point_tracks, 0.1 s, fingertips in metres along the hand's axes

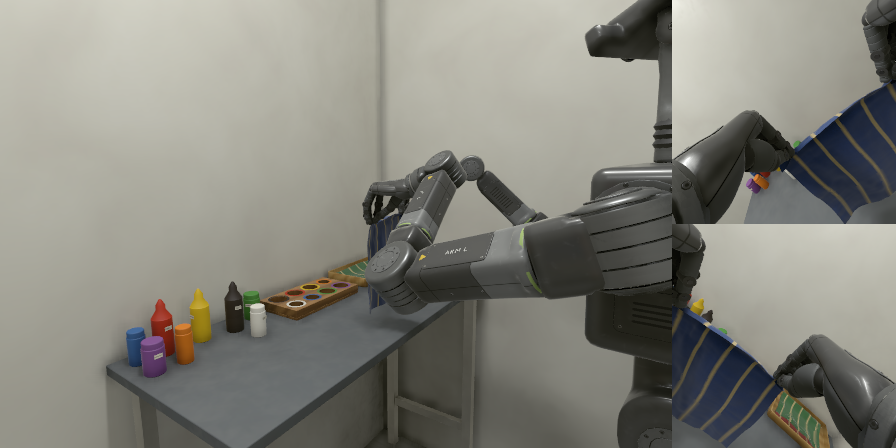R 193 -41 1189, -44 84 31, -82 -52 23, 0, tips 12 45 123, 22 48 125, 1 51 127, -13 47 122, -28 49 110. L 98 -12 1020, -37 82 43, 70 55 -44, 0, tips 13 -47 123, 22 -47 124, 4 -49 126, -13 -47 122, -28 -49 109. Base. Camera 448, -3 -99 -16
0: (422.5, 172.4, 1.152)
1: (404.4, 210.5, 1.186)
2: (398.5, 207.0, 1.191)
3 thumb: (0.012, 0.045, 0.123)
4 index: (0.022, 0.048, 0.125)
5 middle: (0.001, 0.051, 0.127)
6 ring: (-0.013, 0.047, 0.122)
7 little: (-0.028, 0.049, 0.110)
10: (395.3, 176.3, 0.968)
11: (377.2, 220.4, 1.015)
12: (371.2, 216.0, 1.024)
13 thumb: (0.013, -0.047, 0.123)
14 index: (0.022, -0.047, 0.124)
15 middle: (0.004, -0.049, 0.126)
16 ring: (-0.013, -0.047, 0.122)
17 little: (-0.028, -0.049, 0.109)
base: (0.000, 0.000, 0.000)

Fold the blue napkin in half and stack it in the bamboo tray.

0: (422.8, 172.2, 1.150)
1: (404.7, 210.3, 1.185)
2: (398.8, 206.8, 1.189)
3 thumb: (0.020, 0.076, 0.106)
4 index: (0.018, 0.030, 0.116)
5 middle: (0.005, 0.039, 0.120)
7 little: (-0.028, 0.050, 0.110)
10: (395.4, 176.4, 0.965)
11: (377.2, 220.6, 1.012)
12: (371.2, 216.1, 1.021)
13 thumb: (0.020, -0.077, 0.107)
14 index: (0.019, -0.030, 0.116)
15 middle: (0.005, -0.037, 0.120)
17 little: (-0.028, -0.050, 0.109)
base: (0.010, -0.005, -0.007)
